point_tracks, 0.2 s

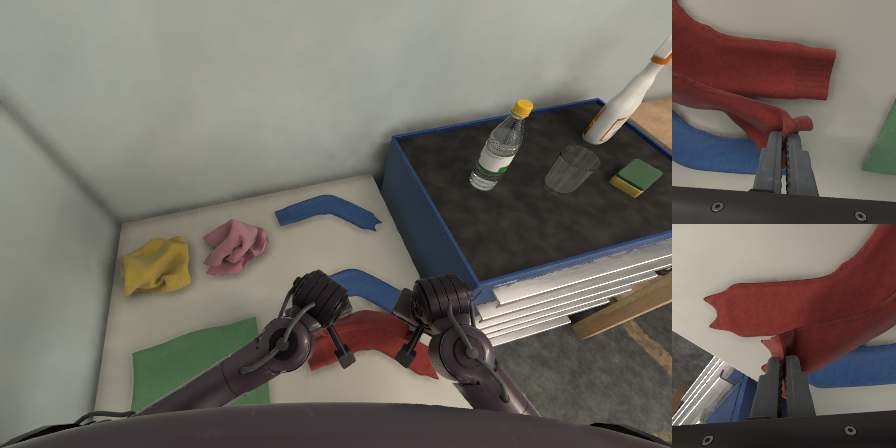R 165 210 641, 6 48 87, -86 -41 29, 4. L -37 201 649, -7 44 90, -91 33 -24, 4. Base. Head 0 54. Camera 1531, 0 -58 -81
0: (427.6, 312.0, 0.536)
1: (421.6, 328.7, 0.638)
2: (410.7, 322.8, 0.644)
10: (318.1, 309.1, 0.541)
11: (311.5, 322.7, 0.646)
12: (322.1, 318.0, 0.652)
base: (0.000, 0.000, 0.000)
head: (-0.001, 0.950)

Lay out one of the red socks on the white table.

0: (431.4, 324.4, 0.532)
1: (424.0, 338.8, 0.634)
2: (414.7, 333.7, 0.640)
10: (320.5, 321.2, 0.537)
11: (313.7, 333.0, 0.642)
12: (324.1, 328.3, 0.648)
